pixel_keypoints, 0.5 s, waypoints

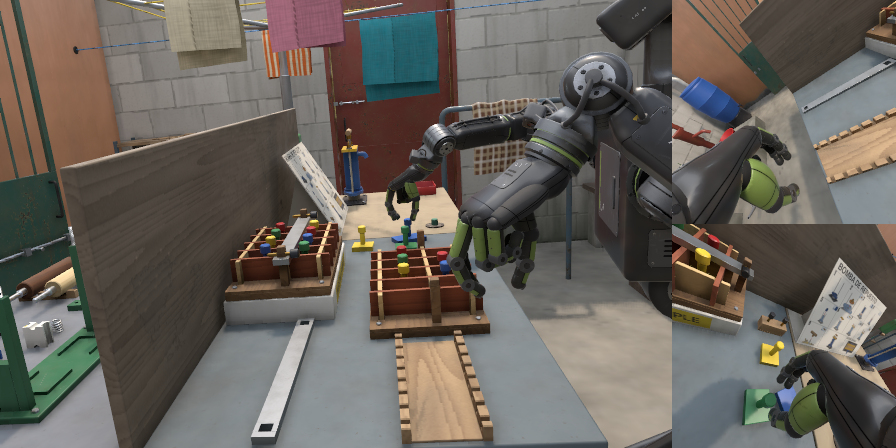R 182 -23 1455, 9 97 23, -82 -6 57, 35, tips 15 22 124, 24 72 125, 7 72 126, -10 40 66, -21 39 60. L 180 63 612, 10 96 24, 99 -12 8, 33, tips 15 -23 125, 23 -71 126, 7 -71 125, -10 -40 66, -22 -39 59. Base. Camera 436, -9 -97 -24

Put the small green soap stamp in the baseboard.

R565436504578504503557501506t500500500i500501500m500500500r500501499l500500500 L656424500683576500634586500t500500500i500500500m500500500r500500500l501499499 B500500500
